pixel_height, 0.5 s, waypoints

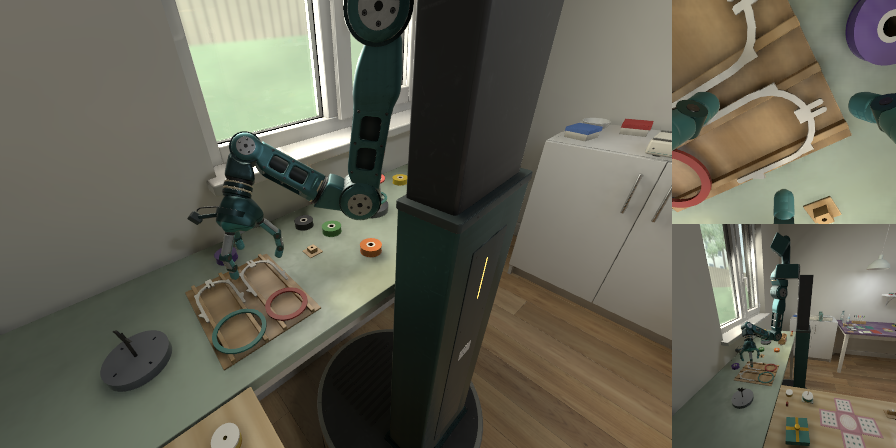R -233 425 556, 0 100 0, 37 0 93, 107, tips 0 -62 153, 54 31 152, -54 31 152. Base. Camera 481, -4 53 84, 100 8 0

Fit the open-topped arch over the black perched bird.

R255266020500501499501t500499500i501500500m499500500 B500500500
